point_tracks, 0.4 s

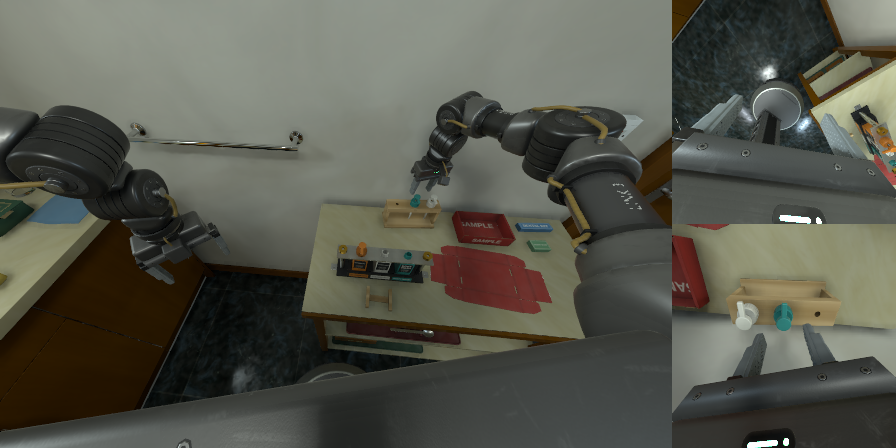R 299 -123 789, -3 52 85, -97 19 -15, 52. L -304 86 494, 0 62 79, 81 -46 36, 110. Camera 1544, 0 -62 -79
0: (433.7, 162.3, 0.687)
1: (429.1, 186.2, 0.795)
2: (410.4, 189.7, 0.783)
10: (164.3, 229.5, 0.399)
11: (226.1, 247.2, 0.517)
12: (165.0, 278.1, 0.470)

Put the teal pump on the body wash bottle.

0: (433.1, 163.6, 0.690)
1: (428.6, 187.1, 0.798)
2: (410.0, 190.7, 0.787)
10: (164.1, 229.6, 0.399)
11: (226.0, 247.3, 0.517)
12: (164.8, 278.3, 0.470)
